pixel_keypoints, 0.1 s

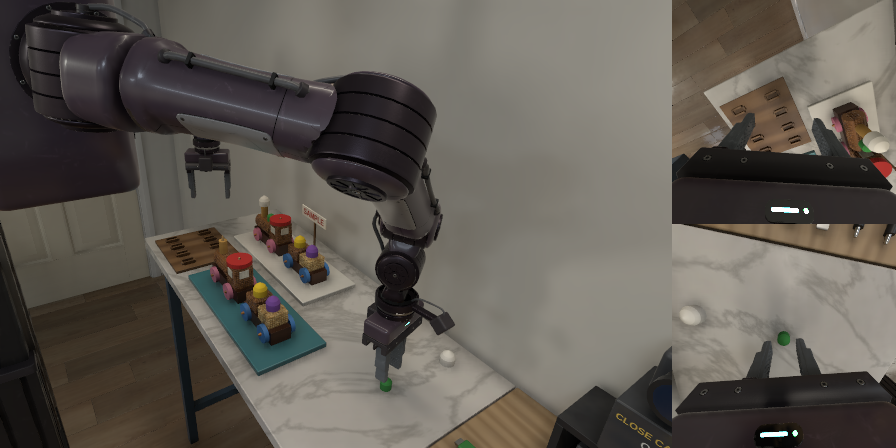R 92 248 775, -4 90 43, -64 31 -70, 33. L -344 -84 1228, -5 90 43, 99 0 10, 80. Base. Camera 604, 4 -90 -43

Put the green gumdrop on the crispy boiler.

R557633505558706504543728509 L371390500 B500500500
